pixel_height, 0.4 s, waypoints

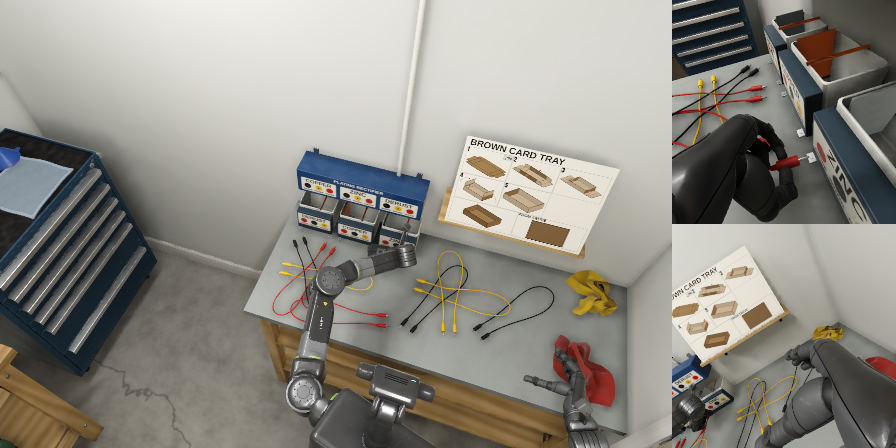R 517 1228 452, -53 42 73, 81 0 58, 96, tips 15 -12 123, 21 106 124, 4 106 125, -13 107 122, -28 104 102. L 156 1564 1005, 18 90 40, 96 -6 -29, 1, tips 18 -35 106, 20 -57 108, 7 -45 62, -10 -44 55, -22 -42 51. Base. Camera 1602, -1 81 59, 100 1 0

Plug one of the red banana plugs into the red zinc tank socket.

R543365374499499500500t500500500 L381250036501501500499t501492496i501507496m500501501r500501500l500500500 B499500500
